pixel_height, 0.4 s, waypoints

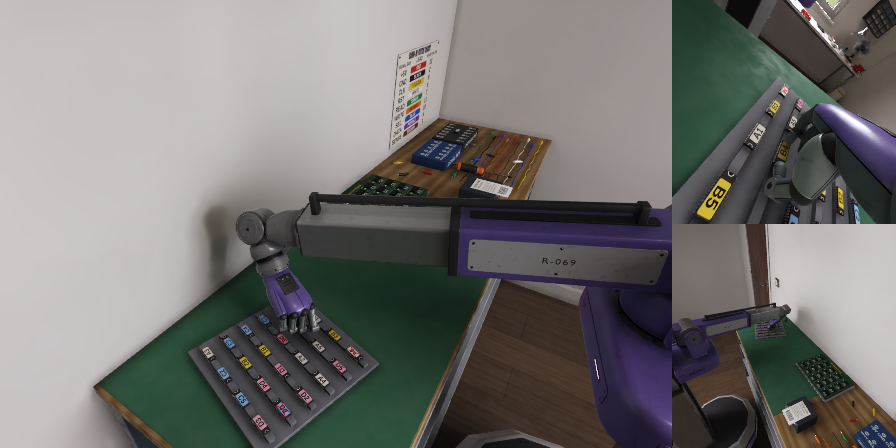R -70 634 560, -4 100 -3, 66 0 -75, 12, tips 17 25 104, 17 69 105, 7 34 82, -8 30 74, -18 31 67. Base. Camera 654, 1 55 83, 100 -2 0

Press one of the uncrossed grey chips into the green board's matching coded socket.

R304304044500540500488t500508497i501491496m500499496r500500496l501500496 B500500500
